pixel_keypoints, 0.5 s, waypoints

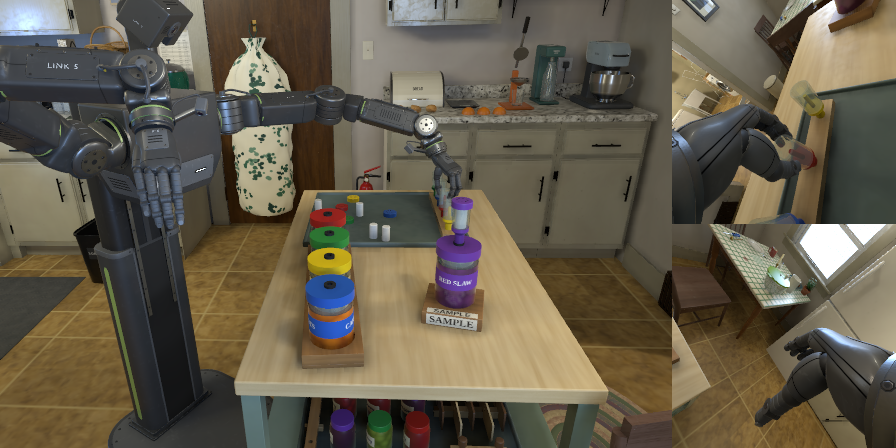R -241 -25 738, 3 92 39, 32 37 -87, 81, tips 13 -10 103, 18 89 104, 3 90 105, -11 90 102, -24 88 86. L 320 -89 1438, 2 92 39, -66 -28 69, 27, tips 13 -18 104, 20 -58 105, 5 -58 105, -8 -34 53, -18 -33 48. Base. Camera 1447, -2 -92 -39

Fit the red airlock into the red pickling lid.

R326355500 L609377487602436484610440491t501485497i499507498m500506498r500500497l500500497 B500500500
